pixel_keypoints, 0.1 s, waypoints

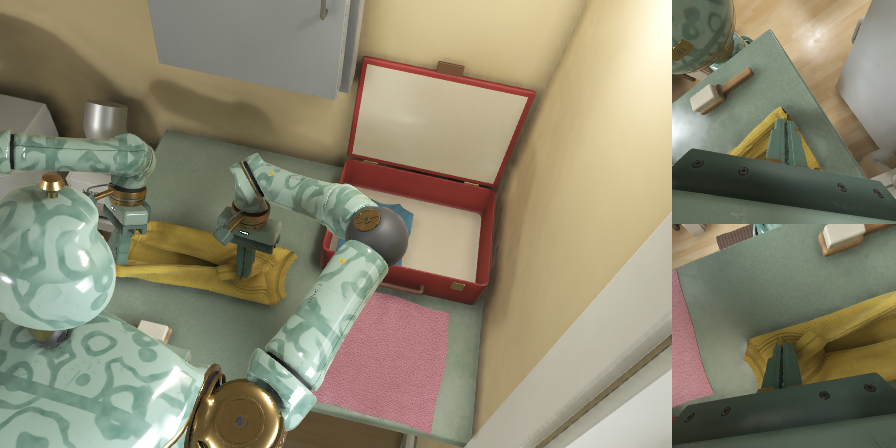R -178 88 1207, -17 80 58, -95 -28 11, 2. L -427 66 1234, -21 91 35, -59 -40 70, 2. Base. Camera 1114, 8 -57 -81

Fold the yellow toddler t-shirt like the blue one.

R416488510414563510406561509 L293463506284542504288552501 B500500500
